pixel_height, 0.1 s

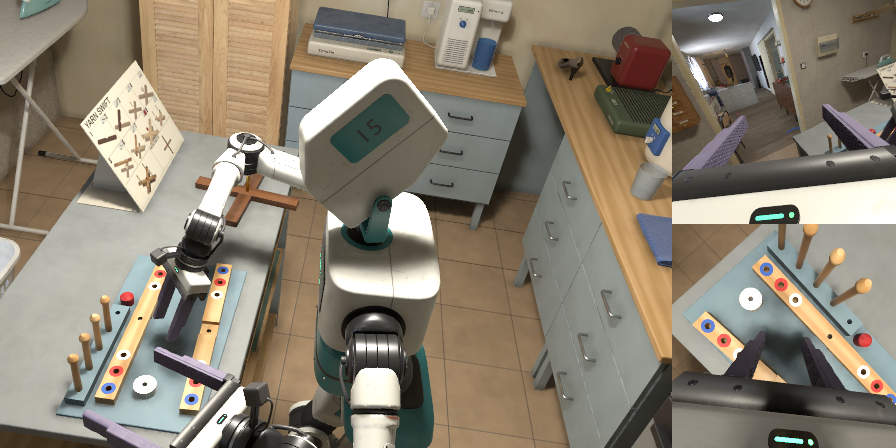R -235 1055 949, -28 94 -18, -55 0 83, 61. L -191 745 550, -90 7 44, 44 10 89, 128. Base. Camera 1151, 8 61 79, 99 -13 0

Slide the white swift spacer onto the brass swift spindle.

R156343089499488501500 L129386406500500500500 B500500500
